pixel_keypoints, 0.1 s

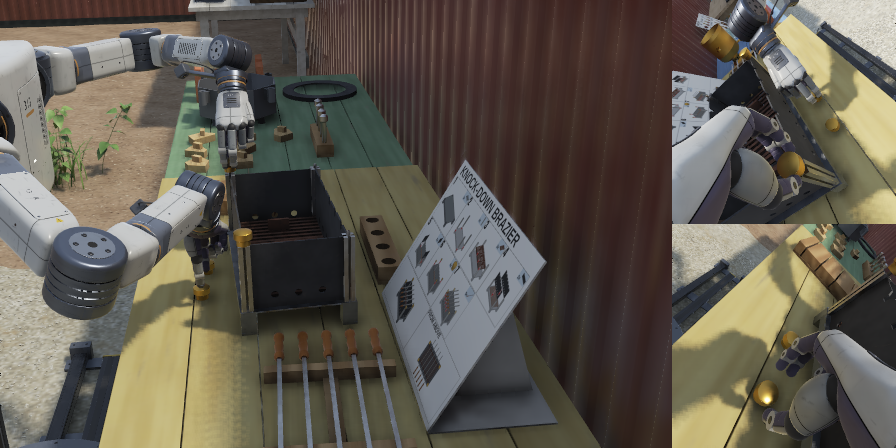R -255 92 1518, 1 92 39, -12 -39 91, 47, tips 15 16 125, 24 77 125, 6 78 125, -10 40 66, -22 39 60. L -221 -134 1668, 2 92 39, -12 -39 91, 23, tips 15 -27 124, 24 -66 125, 6 -65 125, -11 -43 56, -22 -42 51. Base. Camera 732, -2 -92 -39

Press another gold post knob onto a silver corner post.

R359483500364582502365561498t500500500i500500500m500500500r500500500l501501500 L389322501393403497393409506t502479494i498511497m500509497r500500500l500500500 B500500500
